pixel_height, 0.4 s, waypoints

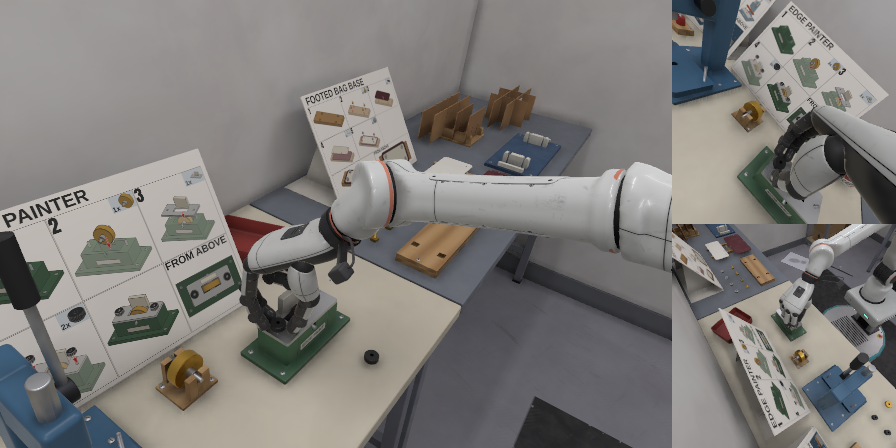R -46 556 571, 0 100 0, -94 0 33, 24, tips 22 42 176, 34 88 178, 9 88 178, -14 57 94, -30 55 85. Camera 643, 4 54 84, 100 -8 0

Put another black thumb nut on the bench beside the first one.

R278318086500500500478t500505500i500496500m500493500r500500500l500500500
